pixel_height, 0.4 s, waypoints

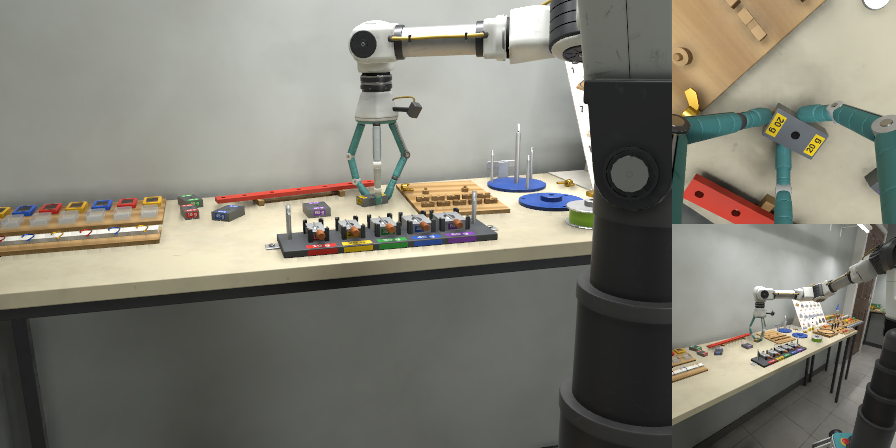R 72 327 1363, 0 100 0, -90 0 -44, 29, tips 0 -19 198, 18 10 199, -20 11 199. Base. Camera 342, -1 27 96, 100 3 0

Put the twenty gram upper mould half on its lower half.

R374175059500483500485t500506498i487495496m513496496 B500500500
